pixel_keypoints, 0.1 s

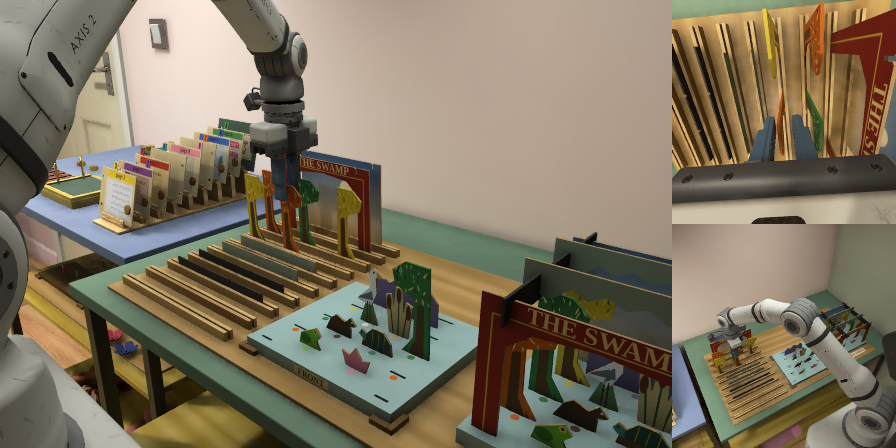R -84 -56 986, 1 94 34, 68 -26 69, 19. Base. Camera 411, -1 -94 -34

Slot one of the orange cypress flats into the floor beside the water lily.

R447365508443473508459464508
